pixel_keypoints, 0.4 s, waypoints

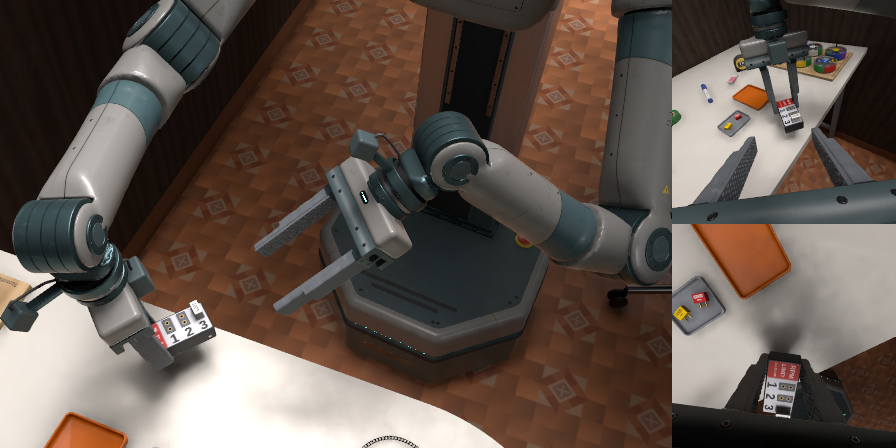R -233 152 899, 13 54 83, -49 -69 53, 45. L -72 63 860, -78 56 29, -32 -75 58, 80. Camera 868, 0 -61 -79

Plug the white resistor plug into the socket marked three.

R290619493337695504309658490 L520491497432526497454622497
